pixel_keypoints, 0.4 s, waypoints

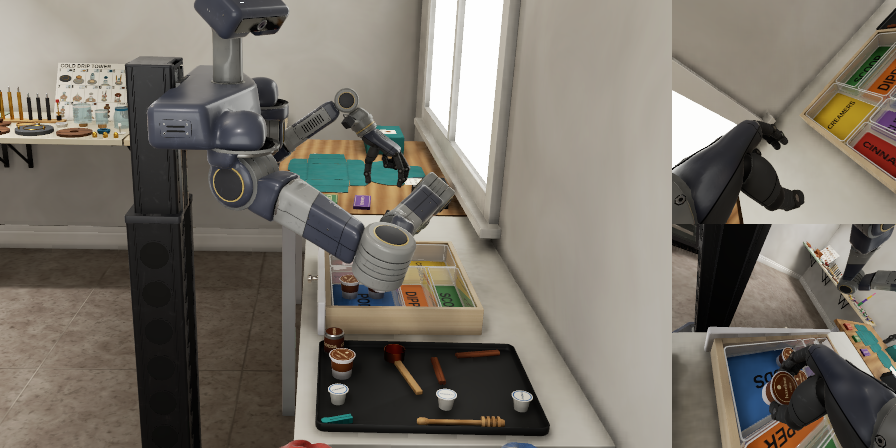R 100 110 1643, -2 95 33, -70 -25 67, 36, tips 15 21 124, 24 72 125, 6 73 125, -10 43 56, -22 41 51. L 130 -118 2023, -2 94 33, -97 -10 22, 70, tips 15 -4 124, 24 -89 126, 6 -89 125, -10 -40 66, -21 -39 60. Base. Camera 1531, 2 -94 -33

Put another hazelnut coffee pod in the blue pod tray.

R545528522550607525536599518t502510498i499494499m500494498r500499500l500500500 L549368500530431500564435499t500500500i500500500m500500500r500500500l500500500 B500500500
